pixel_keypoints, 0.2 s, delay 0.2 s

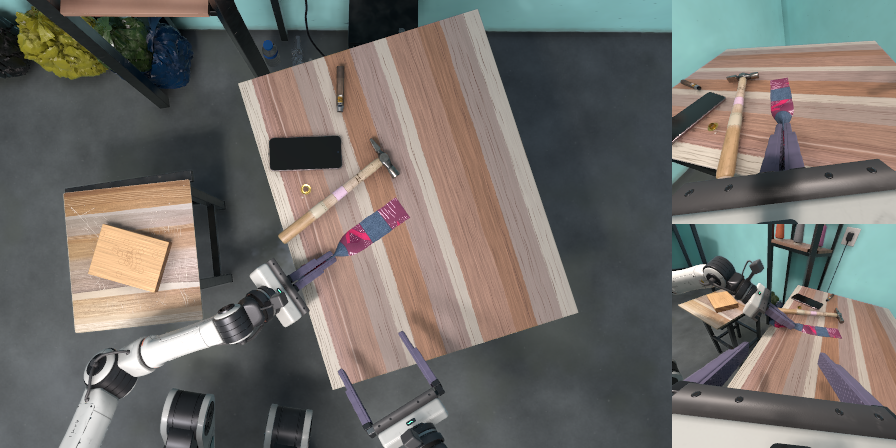R 75 261 1202, -44 -69 58, 85 -53 2, 128. L -18 76 1314, 68 -44 58, 57 82 -5, 3. Camera 1933, -1 -5 -100

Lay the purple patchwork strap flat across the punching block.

R567776500 L446595466491557468486548468
